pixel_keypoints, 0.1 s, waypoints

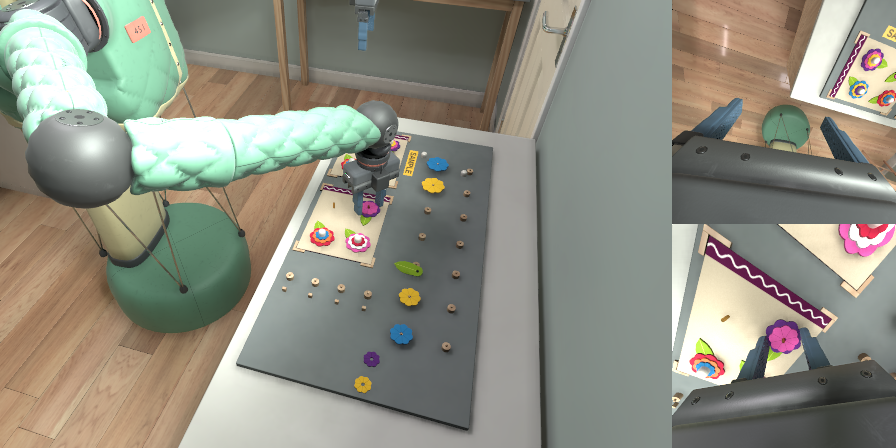R 72 -43 1021, 0 69 72, 87 -35 34, 44. L 79 -493 1209, 0 69 72, -21 71 -68, 110. Camera 739, 0 -69 -72

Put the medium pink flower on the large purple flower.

R535406500519477500544462500 L532147500525234500533202500
